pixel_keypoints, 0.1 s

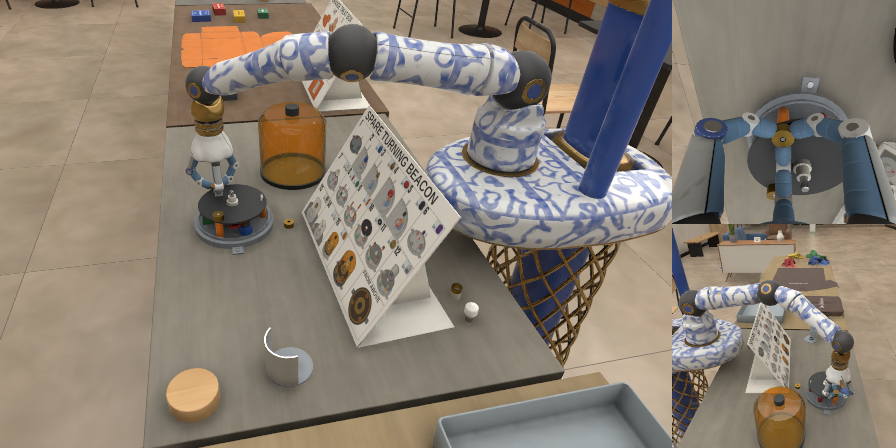R -277 -81 1187, -4 80 60, 98 13 -12, 18, tips 0 -18 132, 14 8 132, -15 8 132. Base. Camera 722, 4 -80 -60

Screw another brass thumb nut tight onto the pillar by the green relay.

R375378501376445500385447501t500506497i491495494m511494493 B500500500
